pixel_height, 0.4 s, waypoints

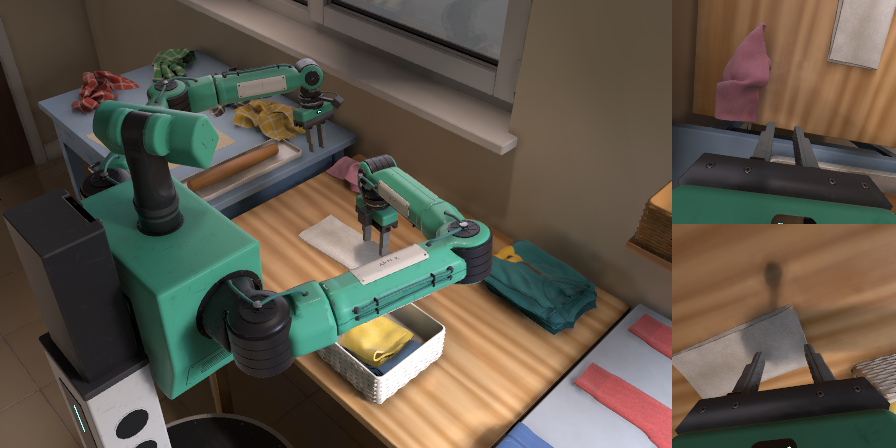R 96 1049 1246, 0 100 -2, 55 -2 -83, 58. L -54 979 1590, 10 99 -14, -72 -2 -69, 26. Base. Camera 1114, 0 62 78, 100 0 0

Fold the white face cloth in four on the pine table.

R370251040502476501500 L312140135501499496500 B500500500
